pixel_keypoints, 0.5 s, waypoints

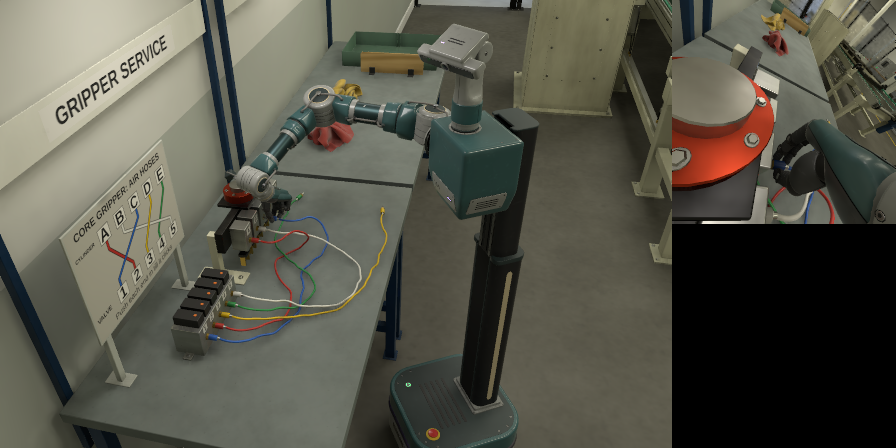R -192 -24 1847, -2 79 61, 53 -51 68, 9, tips 14 33 124, 24 55 126, 6 59 125, -10 43 56, -22 42 51. Base. Camera 1164, -4 -81 -58

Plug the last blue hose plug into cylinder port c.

R433438500433489502437484499t503518494i497490496m500492496r500500500l500500500 B500500500
